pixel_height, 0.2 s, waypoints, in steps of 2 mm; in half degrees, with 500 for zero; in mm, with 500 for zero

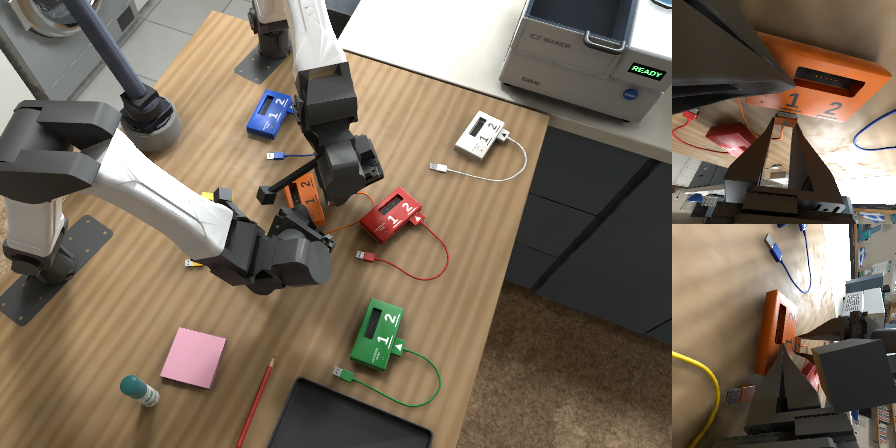R -47 772 447, 45 52 73, 36 -85 38, 0. L 13 781 479, 33 94 9, -26 0 97, 25. Camera 1680, 1 88 48, 100 -2 0

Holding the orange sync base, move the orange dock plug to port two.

R300208454500500500500 L335195449500500500495
